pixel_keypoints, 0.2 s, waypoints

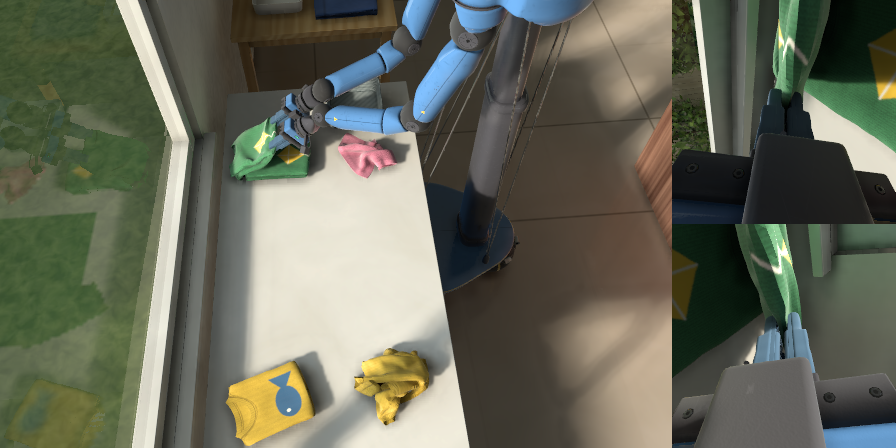R -212 -361 2112, -77 37 52, -64 -43 -64, 8. L -211 -266 2048, -77 37 53, 64 42 64, 7. Base. Camera 1676, -5 -56 -83

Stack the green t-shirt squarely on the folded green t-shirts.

R470328507446353505443348508 L469365508445389505442385508 B500500500
